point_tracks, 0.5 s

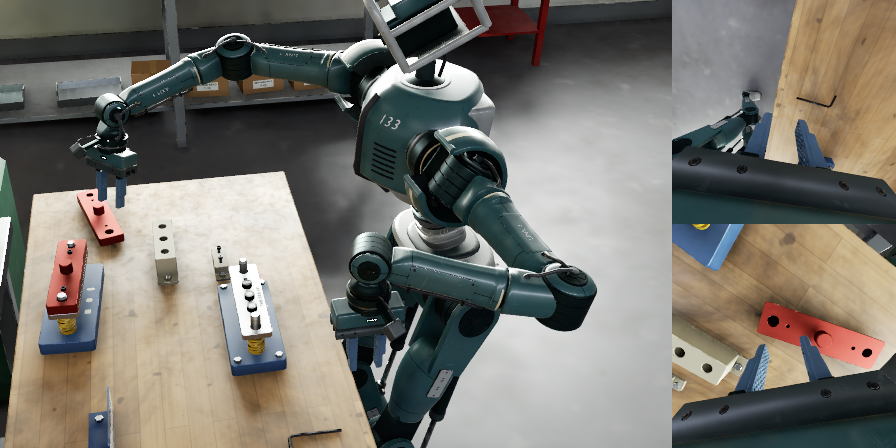R -505 -56 1972, -11 90 43, -86 -31 42, 42. L 48 222 1435, -2 82 57, -98 11 -19, 32. Base. Camera 1154, 2 -83 -56
0: (110.6, 148.0, 1.921)
1: (120.7, 202.0, 1.959)
2: (100.0, 193.9, 1.985)
10: (367.3, 302.4, 1.367)
11: (348.8, 361.3, 1.431)
12: (379.5, 357.0, 1.440)
base: (0.000, 0.000, 0.000)

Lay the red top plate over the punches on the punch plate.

0: (98.2, 140.5, 1.961)
1: (107.3, 193.9, 1.997)
2: (87.7, 185.8, 2.024)
10: (367.3, 302.3, 1.368)
11: (348.9, 361.2, 1.431)
12: (379.5, 356.9, 1.440)
